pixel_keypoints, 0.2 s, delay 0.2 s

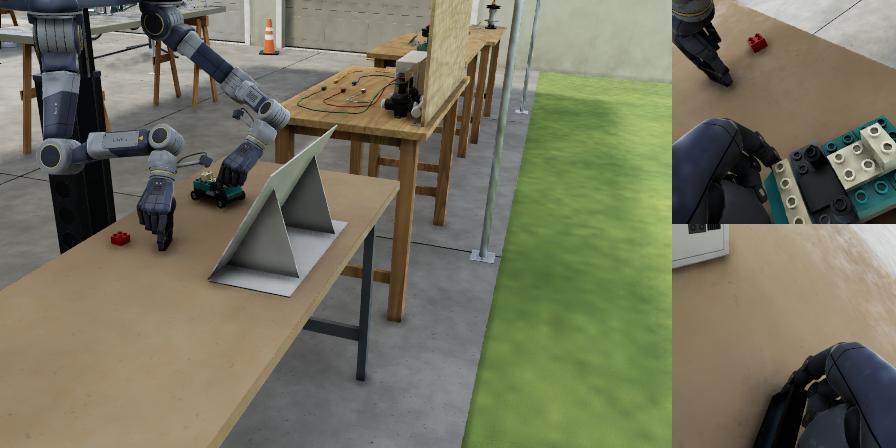R -411 32 1537, -4 92 40, -4 40 -92, 38, tips 15 11 125, 16 84 126, 6 44 68, -10 40 61, -21 40 55. L -296 -103 1789, -25 82 52, 55 -32 77, 38, tips 15 -11 124, 15 -84 126, 6 -44 72, -10 -40 64, -21 -39 57. Base. Camera 684, 4 -92 -40

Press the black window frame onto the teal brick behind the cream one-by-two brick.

R326449500332513496327524504t502523497i502478497m500500496r500501496l500501497 L401388500399441497389447503t501477496i501522497m500500495r500500495l500499496 B500500500
